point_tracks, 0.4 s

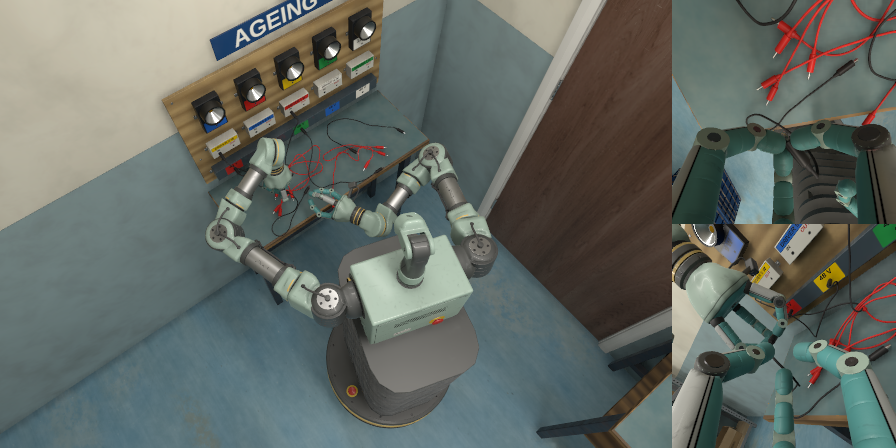R -74 -93 1561, -88 -40 24, 15 24 96, 22, tips 0 -19 147, 17 10 146, -17 10 147. L -186 -106 1585, 3 45 89, 57 -74 35, 5, tips 0 15 131, 6 -4 131, -7 -5 131. Base. Camera 2298, -3 -45 -89
0: (344.7, 209.5, 1.533)
1: (311.6, 193.4, 1.541)
2: (314.1, 197.2, 1.582)
3: (0.000, -0.019, 0.147)
4: (0.017, 0.010, 0.146)
5: (-0.017, 0.010, 0.147)
10: (275.2, 172.6, 1.478)
11: (282.5, 189.3, 1.589)
12: (278.0, 194.5, 1.580)
13: (0.000, 0.015, 0.131)
14: (0.006, -0.004, 0.131)
15: (-0.007, -0.005, 0.131)
base: (0.000, 0.000, 0.000)

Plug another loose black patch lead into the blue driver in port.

0: (332.0, 212.8, 1.533)
1: (299.0, 196.8, 1.542)
2: (301.9, 200.5, 1.583)
4: (0.017, 0.009, 0.146)
10: (275.0, 172.6, 1.478)
11: (281.9, 189.8, 1.588)
12: (278.3, 194.0, 1.581)
13: (-0.001, -0.003, 0.116)
14: (0.003, 0.010, 0.124)
15: (0.002, 0.010, 0.118)
